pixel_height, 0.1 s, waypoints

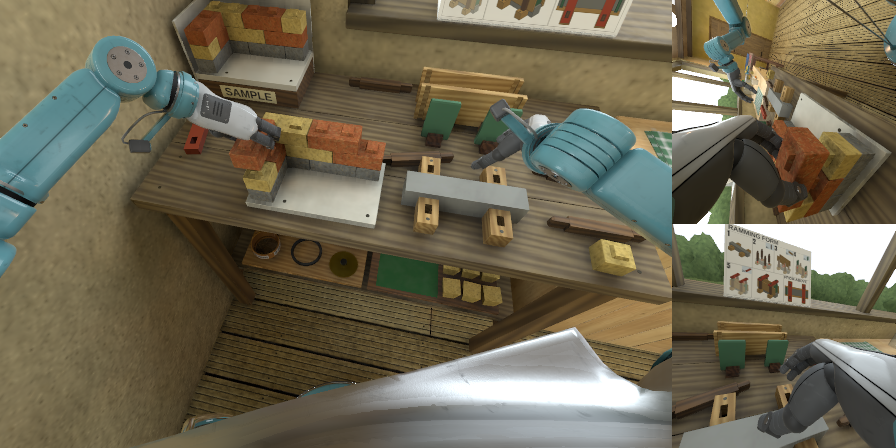R 282 392 404, -28 87 41, 75 -7 65, 64, tips 15 7 125, 21 86 125, 4 86 126. L -154 396 441, 11 85 52, -98 0 20, 46, tips 16 -14 125, 21 -75 125, 4 -76 126. Base. Camera 547, 0 84 54, 100 0 0

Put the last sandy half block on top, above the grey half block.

R533168142499527501499t500500500i500500500m500500500 L257144138500502500486t502462489i499524493m500515496 B500500500
